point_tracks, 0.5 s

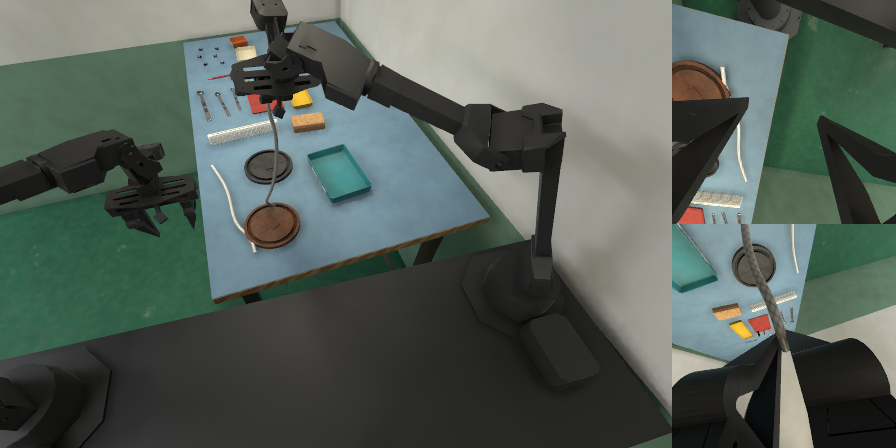R -135 -246 610, -44 -4 90, -86 29 -42, 5. L -328 5 645, 2 61 79, -96 23 -16, 66. Camera 698, 0 -60 -80
0: (283.3, 70.5, 0.503)
1: (270.8, 94.3, 0.616)
2: (258.3, 95.9, 0.605)
10: (144.1, 184.0, 0.550)
11: (151.2, 230.6, 0.638)
12: (195.2, 220.7, 0.652)

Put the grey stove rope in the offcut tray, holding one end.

0: (331.9, 29.3, 0.515)
1: (302.1, 51.3, 0.618)
2: (293.5, 54.3, 0.609)
10: (144.2, 184.0, 0.550)
11: (151.2, 230.6, 0.639)
12: (195.3, 220.6, 0.652)
